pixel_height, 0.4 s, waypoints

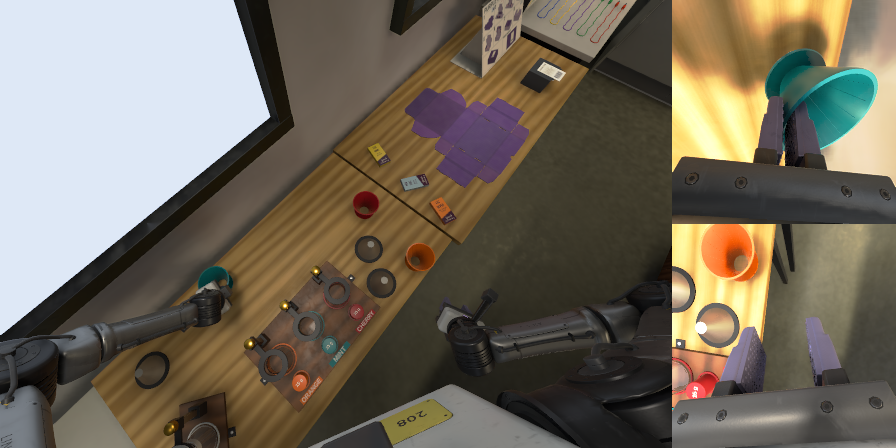R 317 733 40, 23 83 50, 91 0 -41, 40. L -374 861 96, -23 92 33, -51 -40 76, 7. Base. Head -20 69. Camera 962, 0 93 36, 100 0 0

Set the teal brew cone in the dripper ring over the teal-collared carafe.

R453308229 L212292186500503500498 B500500500 E501500
